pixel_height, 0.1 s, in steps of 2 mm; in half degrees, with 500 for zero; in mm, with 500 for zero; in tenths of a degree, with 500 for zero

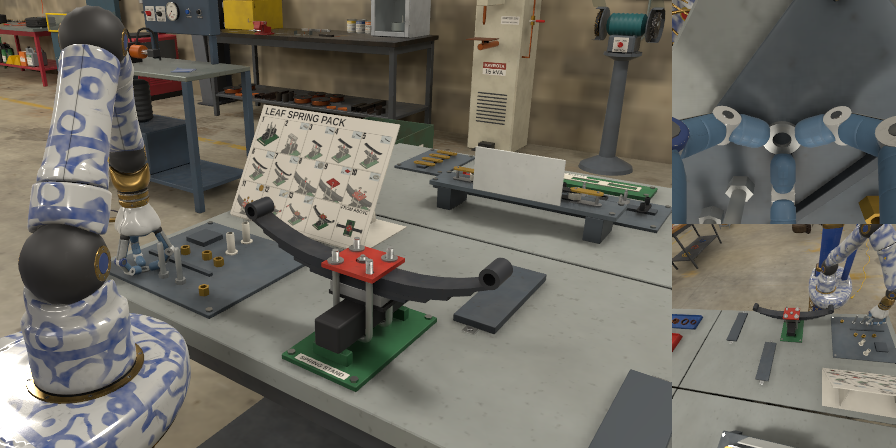R -413 572 1172, 1 100 0, 47 0 88, 20, tips 0 -19 132, 16 8 132, -16 8 133. Base. Camera 1441, -1 38 93, 100 2 0

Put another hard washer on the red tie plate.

R144268435500500500485t500502499i496498497m505498497
